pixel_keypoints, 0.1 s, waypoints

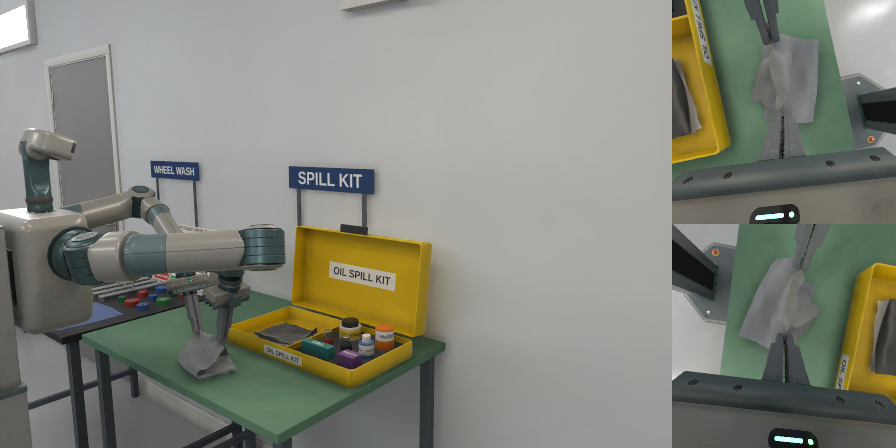R -339 336 1657, -19 93 32, 65 -12 75, 4. L -437 329 1754, 23 97 -9, -72 11 -68, 3. Base. Camera 697, -1 -99 -16

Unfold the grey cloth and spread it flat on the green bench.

R391612499384665502388663498 L350594498354651497364647502 B500500500
